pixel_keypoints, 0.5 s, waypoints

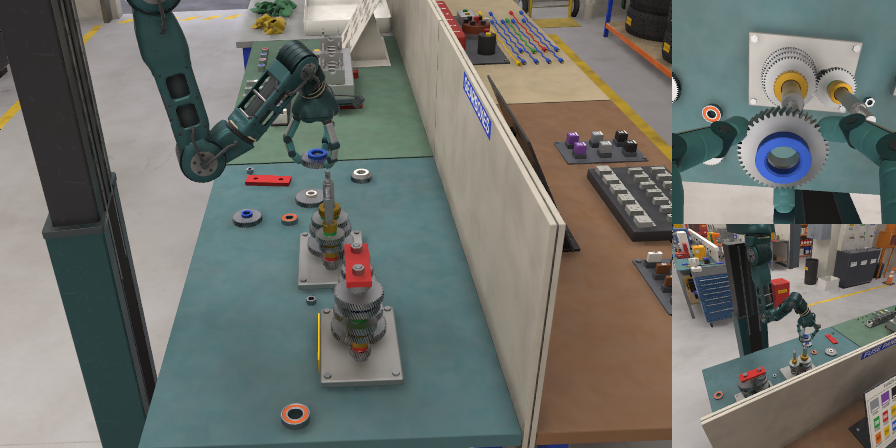R -40 -148 1580, 3 86 50, -41 47 -78, 62, tips 0 -39 152, 34 19 152, -35 20 152. Base. Camera 914, -4 -87 -50

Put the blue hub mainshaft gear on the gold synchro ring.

R489322496499391491483410501t500525491i470483487m531482486 B500500500
